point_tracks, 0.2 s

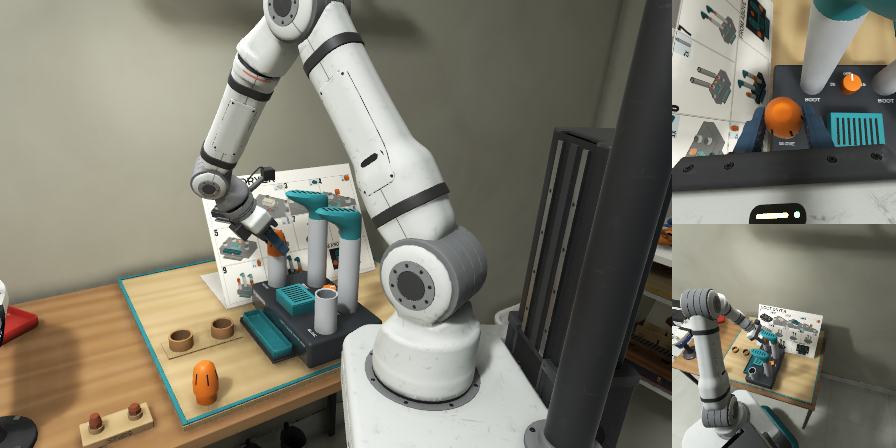R -129 46 1035, 47 61 64, 62 30 -73, 40. Base. Camera 574, 3 -94 -35
0: (243.3, 209.6, 0.958)
1: (268.7, 239.6, 1.057)
2: (283.2, 248.7, 1.012)
base: (0.000, 0.000, 0.000)

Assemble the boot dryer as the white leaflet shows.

0: (243.3, 210.2, 0.958)
1: (266.8, 239.0, 1.063)
2: (285.2, 250.5, 1.007)
